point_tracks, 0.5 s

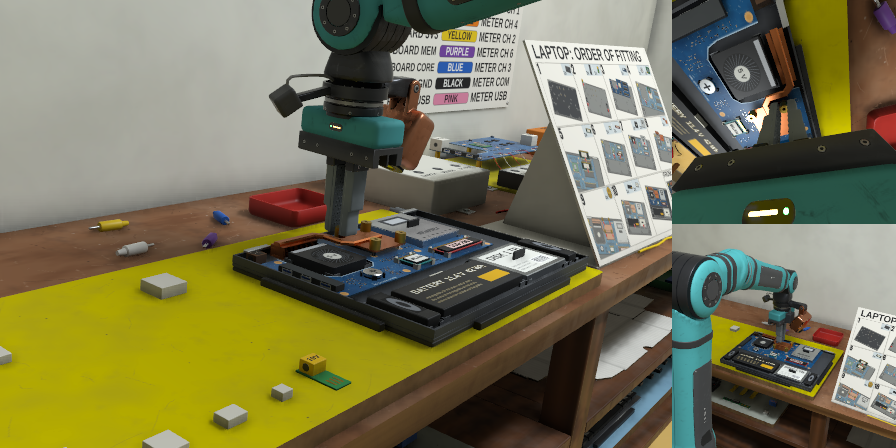R 6 -2 878, -10 96 26, -71 -25 65, 11. Camera 1086, 10 -96 -27
0: (351.8, 112.5, 0.846)
1: (350.8, 224.6, 0.867)
2: (330.5, 217.5, 0.888)

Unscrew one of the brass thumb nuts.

0: (351.4, 112.7, 0.845)
1: (349.0, 221.5, 0.880)
2: (331.5, 221.0, 0.874)
